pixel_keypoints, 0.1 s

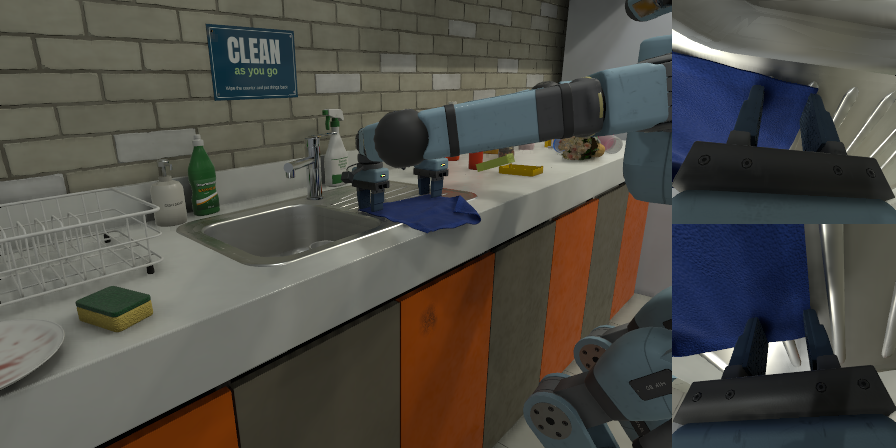R 287 -99 1317, 4 96 28, -56 -21 80, 39. L 96 -52 1192, 4 96 28, -64 -19 75, 40. Camera 1228, -4 -96 -28

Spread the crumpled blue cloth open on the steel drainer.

R593394501 L533409501526471501541476502
